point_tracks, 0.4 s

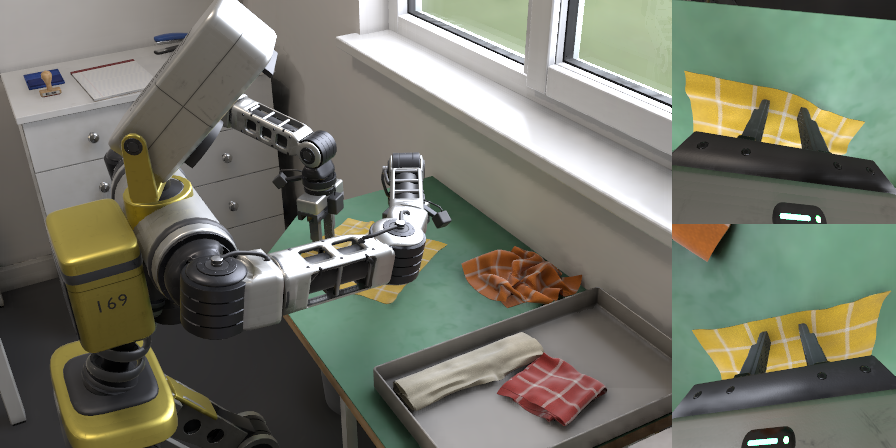R 140 79 1562, 5 86 51, -51 46 -73, 41. L -26 33 1656, 6 86 51, 48 -47 74, 40. Base. Camera 875, -5 -86 -50
0: (405.5, 210.2, 1.501)
1: (412.8, 255.6, 1.584)
2: (399.0, 270.9, 1.540)
10: (318.9, 188.2, 1.595)
11: (329.6, 232.0, 1.679)
12: (315.6, 246.0, 1.634)
base: (0.000, 0.000, 0.000)

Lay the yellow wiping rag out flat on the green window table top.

0: (405.5, 211.1, 1.502)
1: (411.9, 257.3, 1.582)
2: (399.8, 270.8, 1.543)
10: (319.1, 188.7, 1.596)
11: (328.9, 233.3, 1.677)
12: (316.5, 245.6, 1.637)
